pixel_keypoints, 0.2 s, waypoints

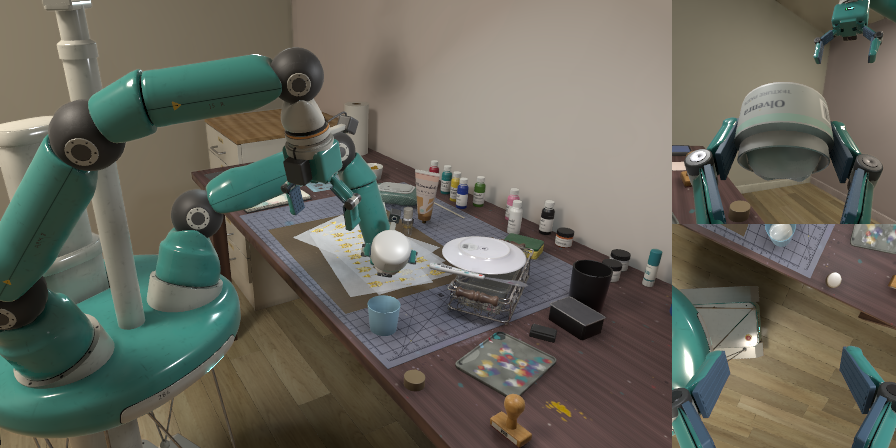R -18 -9 833, 15 80 58, 82 23 -52, 95. L 108 58 1055, -5 -10 -99, -99 -15 6, 74. Camera 1443, -1 -91 -41

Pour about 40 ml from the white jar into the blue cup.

L550547500530539501572545500
